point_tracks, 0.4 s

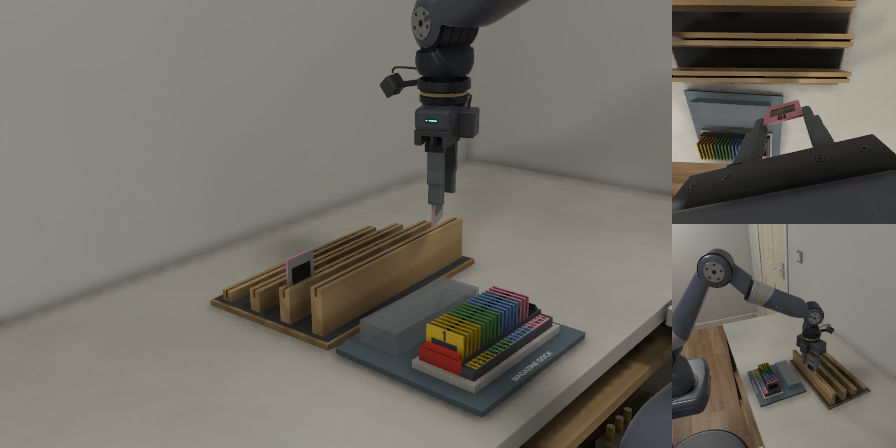R 145 -47 1039, 3 94 33, 39 -32 86, 49. Base. Camera 458, -3 -94 -33
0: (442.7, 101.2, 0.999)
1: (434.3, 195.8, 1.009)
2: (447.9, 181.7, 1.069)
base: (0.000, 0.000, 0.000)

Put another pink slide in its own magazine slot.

0: (461.4, 105.0, 0.968)
1: (460.5, 202.4, 0.978)
2: (457.8, 187.9, 1.038)
